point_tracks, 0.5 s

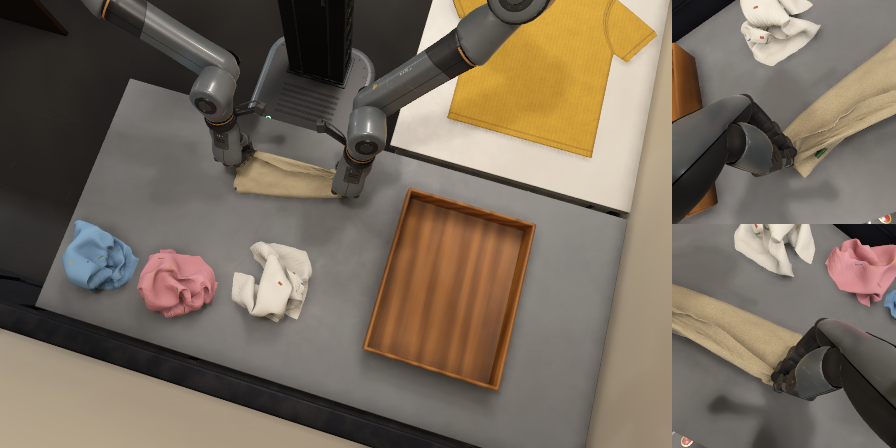R -205 -173 1166, 23 -12 96, -25 95 18, 0, tips 15 41 124, 24 48 124, 6 52 126, -13 48 121. L 12 -112 1153, -5 -19 98, 20 -96 -18, 0, tips 15 -43 124, 24 -49 125, 6 -52 125, -13 -48 121. Base. Camera 1165, 0 -20 -98
0: (224.4, 147.9, 1.050)
1: (248.3, 145.0, 1.164)
2: (246.4, 153.3, 1.167)
3: (0.015, 0.041, 0.124)
4: (0.024, 0.048, 0.124)
5: (0.006, 0.052, 0.126)
6: (-0.013, 0.048, 0.121)
10: (343.7, 179.9, 1.036)
11: (340.9, 170.3, 1.152)
12: (339.1, 178.7, 1.155)
13: (0.015, -0.043, 0.124)
14: (0.024, -0.049, 0.125)
15: (0.006, -0.052, 0.125)
16: (-0.013, -0.048, 0.121)
base: (0.000, 0.000, 0.000)

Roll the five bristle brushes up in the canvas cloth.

0: (228.3, 143.9, 1.071)
1: (250.1, 148.0, 1.188)
2: (248.0, 156.2, 1.189)
3: (0.020, 0.071, 0.111)
4: (0.023, 0.032, 0.116)
5: (0.006, 0.042, 0.121)
6: (-0.012, 0.048, 0.121)
10: (346.0, 171.8, 1.049)
11: (341.5, 169.8, 1.168)
12: (339.7, 178.1, 1.169)
13: (0.021, -0.072, 0.109)
14: (0.023, -0.032, 0.117)
15: (0.006, -0.043, 0.121)
